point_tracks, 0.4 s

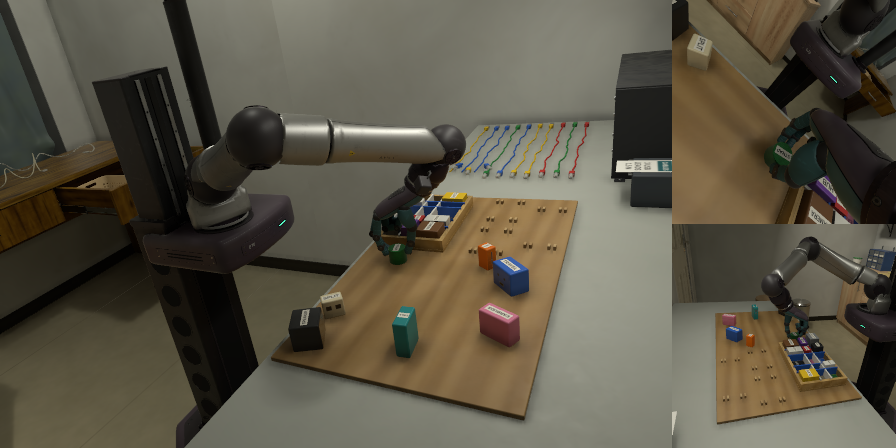R 125 49 1043, 17 90 40, -94 2 35, 31, tips 16 23 125, 21 69 126, 4 69 126, -10 40 66, -21 39 60. Base. Camera 1300, -17 -90 -40
0: (388.2, 193.2, 0.996)
1: (407.6, 246.9, 1.034)
2: (383.6, 246.9, 1.052)
3: (0.016, 0.023, 0.125)
4: (0.021, 0.069, 0.126)
5: (0.004, 0.069, 0.126)
6: (-0.010, 0.040, 0.066)
7: (-0.021, 0.039, 0.060)
base: (0.000, 0.000, 0.000)

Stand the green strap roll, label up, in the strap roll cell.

0: (387.1, 181.3, 0.990)
1: (403.1, 235.7, 1.032)
2: (386.0, 235.9, 1.045)
3: (0.015, 0.033, 0.123)
4: (0.020, 0.063, 0.125)
5: (0.004, 0.066, 0.125)
